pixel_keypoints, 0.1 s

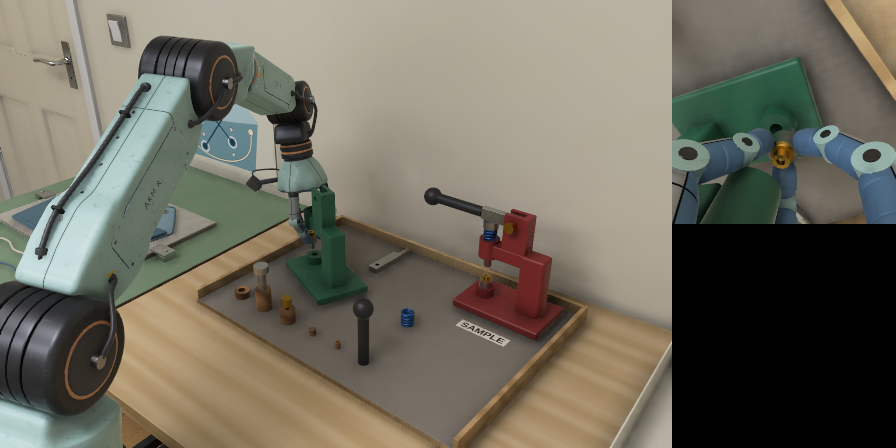R -49 18 1234, 15 95 28, 42 -31 85, 16, tips 0 -17 146, 14 8 146, -14 8 146. Base. Camera 653, -3 -89 -45

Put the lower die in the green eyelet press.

R467429494474521499479516490t500511494i484491491m514491491 B500500500
